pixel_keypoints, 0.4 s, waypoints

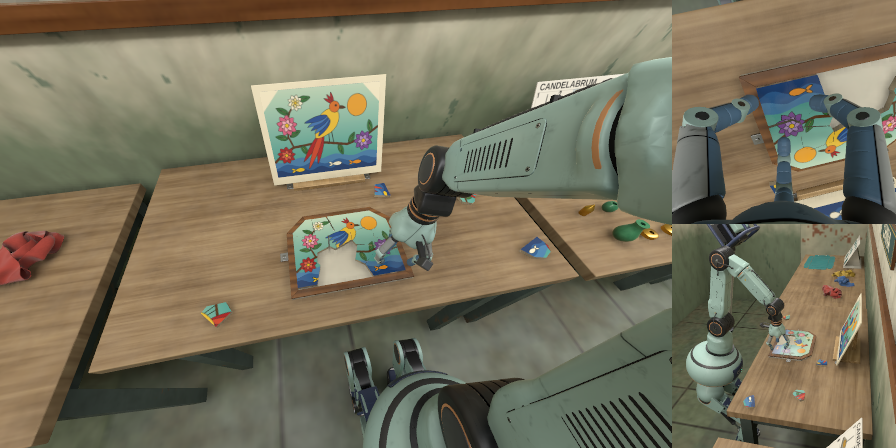R 144 69 562, -13 60 79, -86 -47 21, 66, tips 0 -41 147, 35 20 146, -35 20 147. Base. Head -10 55. Camera 561, 0 -57 -82

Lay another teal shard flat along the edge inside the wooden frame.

R628488525617553503588512543t500500500i500500500m500500500 E500500
